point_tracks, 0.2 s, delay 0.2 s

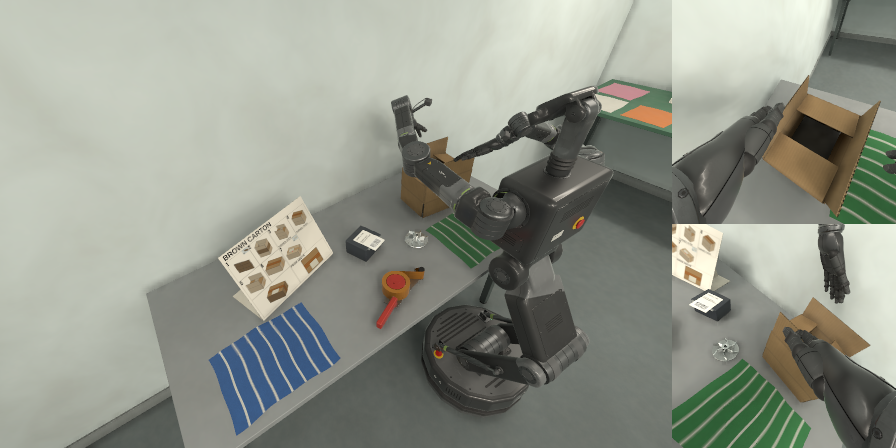R 583 -220 1324, -3 88 48, -76 -33 56, 30, tips 56 104 75, 27 143 97, 5 153 102, -17 145 97, -40 123 85. L 375 -350 1444, 40 86 31, -20 41 -89, 30, tips 56 -104 74, 27 -144 97, 4 -154 101, -18 -145 97, -40 -123 85. Base. Camera 1876, -8 -74 -67
0: (484.7, 139.8, 1.267)
1: (483.6, 170.6, 1.310)
2: (471.3, 167.7, 1.338)
3: (0.056, 0.104, 0.075)
4: (0.027, 0.143, 0.097)
5: (0.005, 0.153, 0.102)
6: (-0.017, 0.145, 0.097)
7: (-0.040, 0.123, 0.085)
10: (410.3, 118.6, 1.407)
11: (419.2, 145.6, 1.422)
12: (418.8, 143.4, 1.466)
13: (0.056, -0.104, 0.074)
14: (0.027, -0.144, 0.097)
15: (0.004, -0.154, 0.101)
16: (-0.018, -0.145, 0.097)
17: (-0.040, -0.123, 0.085)
base: (0.000, 0.000, 0.000)

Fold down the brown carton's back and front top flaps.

0: (472.2, 146.0, 1.293)
1: (474.7, 176.4, 1.318)
2: (462.9, 174.7, 1.353)
3: (0.056, 0.103, 0.075)
4: (0.027, 0.143, 0.098)
6: (-0.017, 0.145, 0.098)
10: (413.0, 123.4, 1.434)
11: (423.8, 149.0, 1.449)
12: (421.0, 147.5, 1.496)
17: (-0.040, -0.123, 0.086)
